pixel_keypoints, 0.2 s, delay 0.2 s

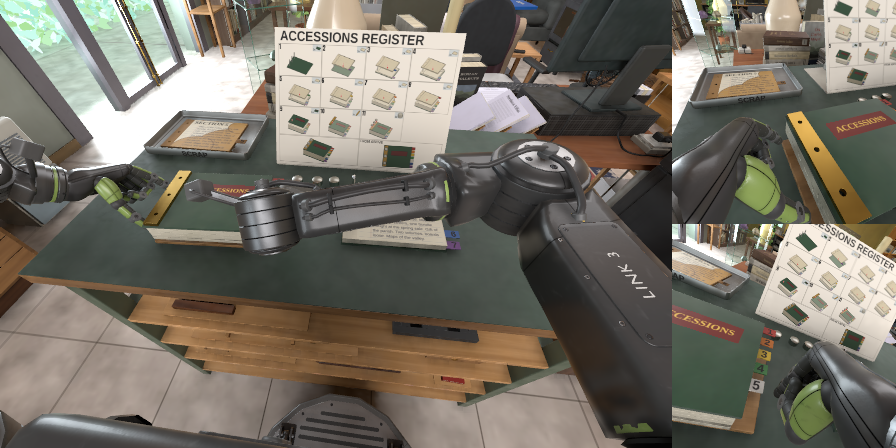R -94 -4 520, -18 46 87, 29 -82 49, 0, tips 21 44 80, 17 47 124, 6 44 75, -10 40 66, -20 34 61. L -369 -40 550, 61 55 57, -7 76 -65, 61, tips 15 5 124, 15 -98 125, 6 -44 74, -10 -40 66, -22 -39 59. Base. Head 7 49. Camera 427, 0 -66 -75

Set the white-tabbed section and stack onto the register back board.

R449445508t500500500i500501501m500499499r500500500l500500500 L261414508316493510334454503i500501500m500500500r500500500l500500499 B500500500
